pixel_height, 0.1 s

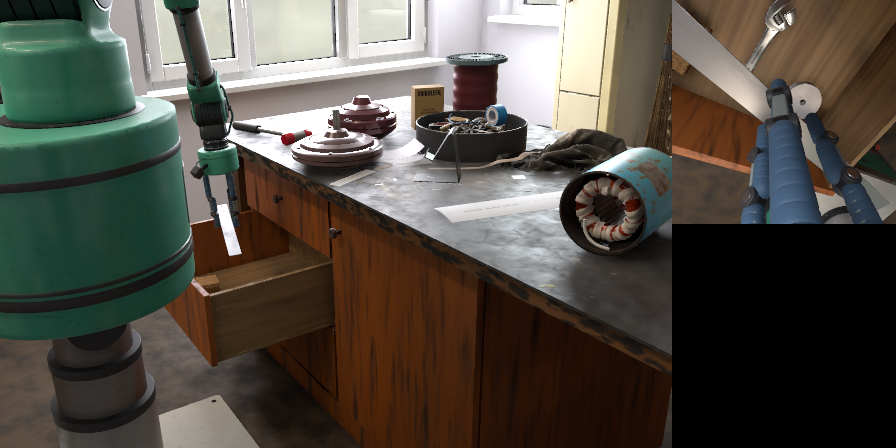R -310 621 1701, 7 100 -1, 97 -6 24, 45. Camera 883, -1 35 94, 100 4 0

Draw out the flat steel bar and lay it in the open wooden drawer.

R226232214502506501488
